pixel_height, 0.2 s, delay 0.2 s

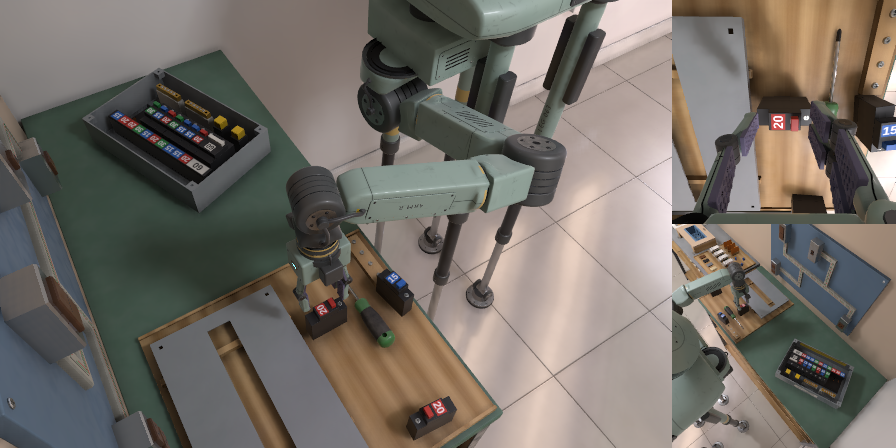R -34 810 461, 0 100 -1, 86 0 51, 54. Base. Camera 923, -1 80 60, 100 1 0

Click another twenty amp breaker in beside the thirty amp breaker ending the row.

R322299086500500500500
